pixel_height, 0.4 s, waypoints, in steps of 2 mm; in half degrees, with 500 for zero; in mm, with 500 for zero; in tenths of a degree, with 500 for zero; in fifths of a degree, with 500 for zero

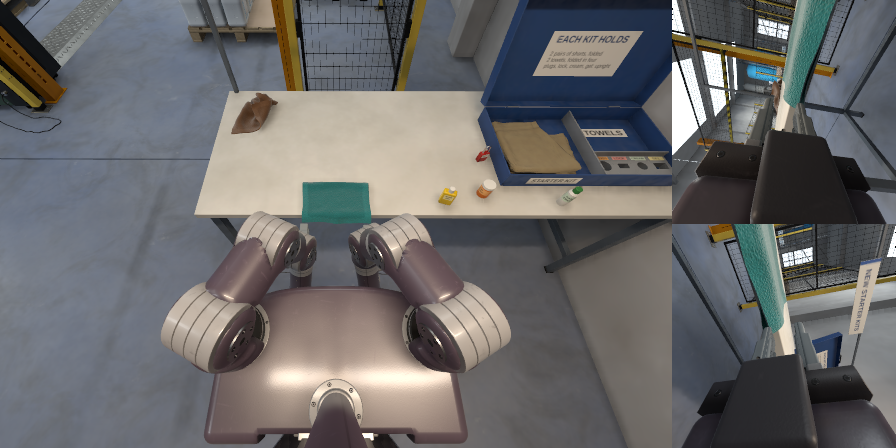R 110 866 429, 1 1 100, 0 -100 1, 31. L -113 868 436, 1 -1 100, 0 100 1, 31. Base. Head 0 62. Camera 1683, 0 88 47, 100 0 0

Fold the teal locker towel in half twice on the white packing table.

R366229410500500500500 L304228409500500500500 B500500500
